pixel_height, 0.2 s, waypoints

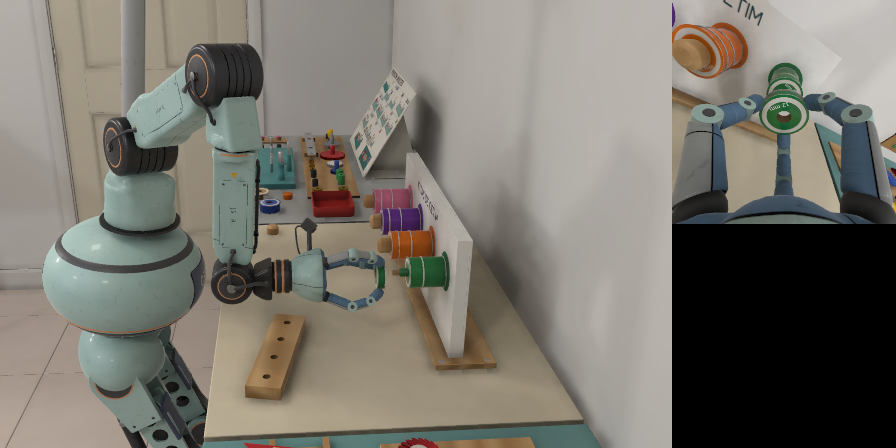R 73 580 1170, 100 1 10, 10 0 -100, 51, tips 0 -33 146, 29 17 146, -29 17 146. Base. Camera 729, 0 38 92, 100 -1 0

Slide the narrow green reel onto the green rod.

R375272150500500500485t500510497i486492495m515491494 B500500500
